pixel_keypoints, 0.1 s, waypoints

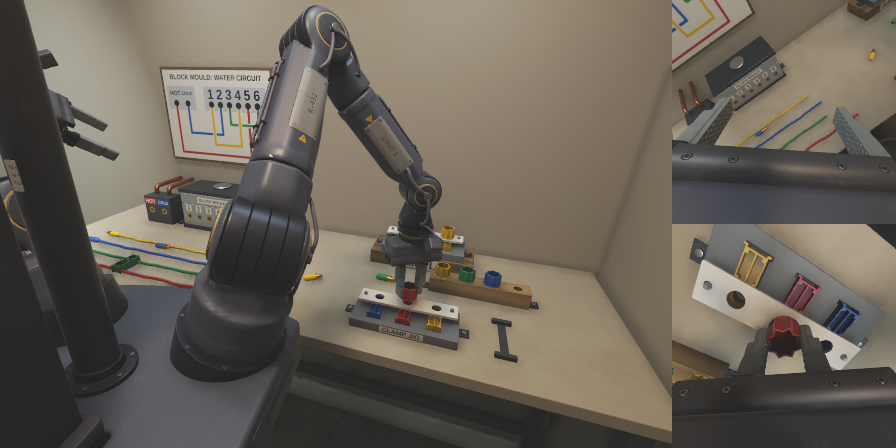R 158 140 763, -1 93 38, -96 9 -25, 33. L -480 -177 734, 50 28 82, 55 63 -55, 110. Base. Camera 491, 2 -92 -38

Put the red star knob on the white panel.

R577521501575597485567593517 L201324500 B500500500
